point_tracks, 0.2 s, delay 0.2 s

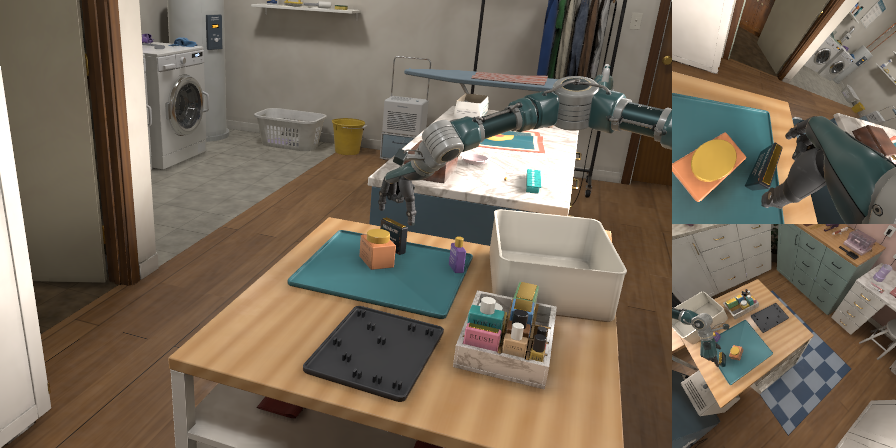R 141 -27 1491, -6 92 38, -59 -34 73, 61, tips 15 -5 124, 15 99 125, 6 43 74, -10 41 66, -22 39 59. Base. Camera 618, 4 -93 -37
0: (400.0, 162.3, 1.445)
1: (406.7, 217.1, 1.461)
2: (383.8, 205.9, 1.520)
3: (0.015, -0.005, 0.124)
4: (0.015, 0.099, 0.125)
5: (0.006, 0.043, 0.074)
6: (-0.010, 0.041, 0.066)
7: (-0.022, 0.039, 0.059)
base: (0.000, 0.000, 0.000)

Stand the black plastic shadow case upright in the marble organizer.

0: (399.7, 163.6, 1.446)
1: (406.3, 218.3, 1.462)
2: (383.5, 207.1, 1.521)
4: (0.015, 0.098, 0.125)
6: (-0.010, 0.041, 0.065)
7: (-0.021, 0.039, 0.058)
